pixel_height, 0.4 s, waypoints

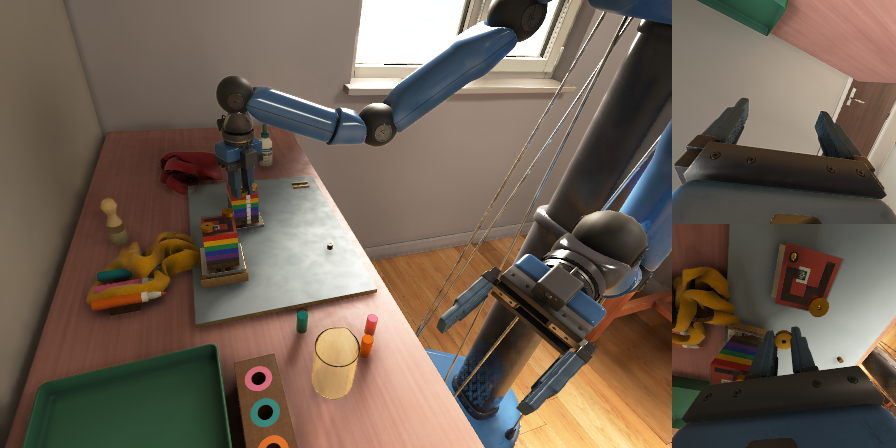R -181 473 762, 0 100 -1, 69 0 72, 22. L 187 319 227, -76 31 -57, 63 13 -77, 94. Base. Camera 626, 6 59 81, 100 -9 0

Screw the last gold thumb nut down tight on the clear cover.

R230170163500459501478 L486357307 B500500500
